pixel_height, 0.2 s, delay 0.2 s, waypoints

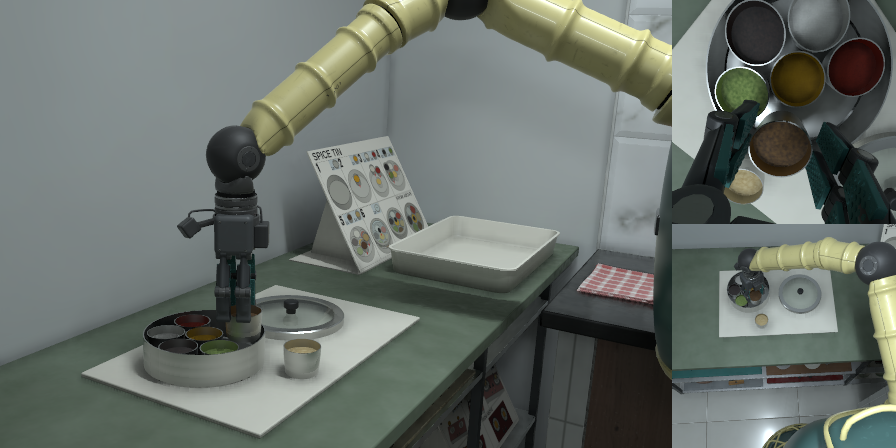R -139 391 1080, 1 100 0, -1 0 100, 57. Base. Camera 498, 1 23 97, 100 -4 0

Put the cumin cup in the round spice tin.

R235316085500500500494 B500500500
